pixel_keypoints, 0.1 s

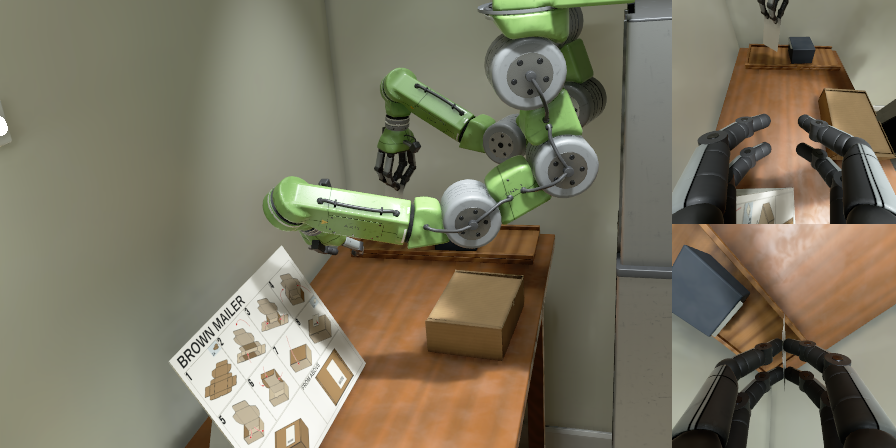R 150 -106 1921, 0 89 46, -84 25 -48, 0, tips 19 -7 146, 18 6 146, -18 7 146, -18 -7 146. L 18 37 1516, 38 28 88, 91 2 -41, 30, tips 19 23 147, 18 -23 146, -18 -22 146, -18 23 147. Base. Camera 1638, -12 -92 -38

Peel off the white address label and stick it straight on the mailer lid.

R560372494560437495553439493t500503499i500496499m500496498r500503499 L484501500518526501498525499t500501500i500500500m500500500r500500500 B500500500
